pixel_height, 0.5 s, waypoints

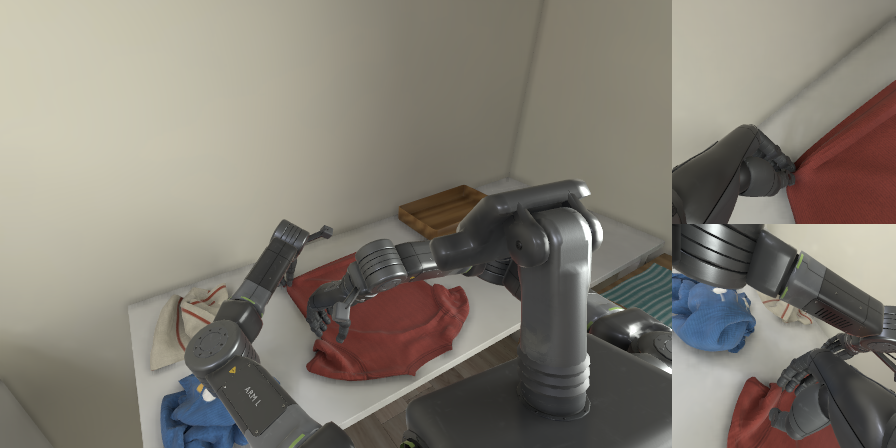R -40 582 546, 1 100 0, -86 1 51, 30, tips 15 25 124, 21 69 126, 4 69 125, -12 70 122, -28 72 109. L -161 654 809, 0 100 0, 48 0 -88, 0, tips 15 -40 126, 22 -53 126, 2 -48 124, -13 -47 122, -27 -49 109. Base. Camera 675, -2 51 86, 100 5 0

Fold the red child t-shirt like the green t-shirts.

R321355039500500500501t500499501i500500500m500500500r500500500l500500500 L287279021t505459478i496525488m502508495r500500500l500500500 B500500500
